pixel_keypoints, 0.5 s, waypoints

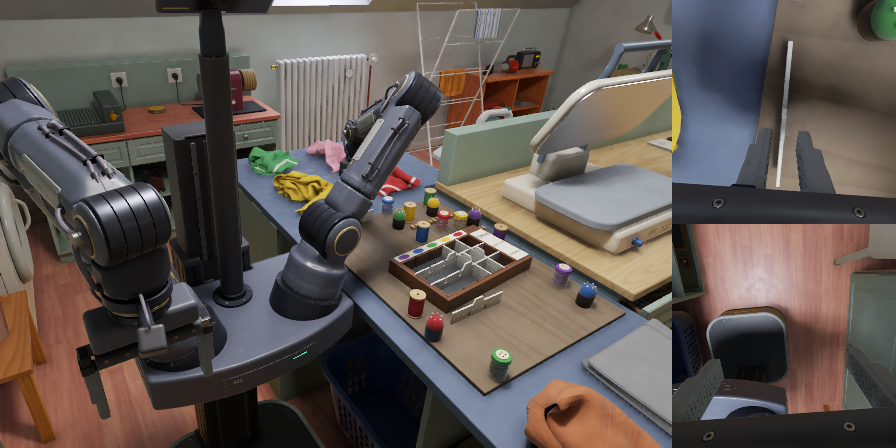R -215 193 574, -4 87 50, -84 24 -49, 110. L 57 -64 1439, -4 87 50, 61 42 -67, 22. Base. Camera 1598, 4 -87 -50

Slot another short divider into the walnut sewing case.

R306621500 L519437519 B500500500
